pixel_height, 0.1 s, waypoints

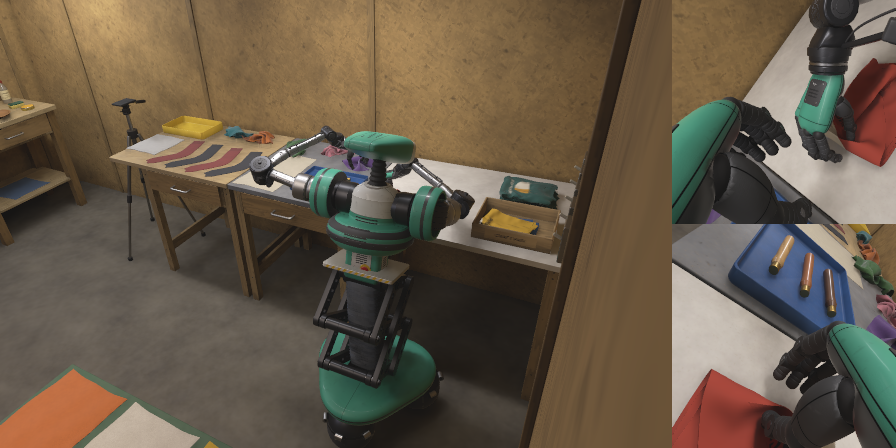R 161 1131 2073, -13 99 7, -83 -15 55, 30, tips 15 24 124, 21 69 125, 4 69 125, -12 69 121, -28 72 109. L 53 963 2050, 15 99 8, -87 17 -46, 52, tips 15 -13 124, 21 -80 125, 4 -81 125, -12 -81 122, -28 -82 109. Base. Camera 1164, -3 53 85, 100 5 0

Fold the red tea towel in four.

R381191038501501501501t500499500i500501500m500501500r500502500l500502500 L358163200500500500499t500500500i500500500r500500500l500501500 B500500500
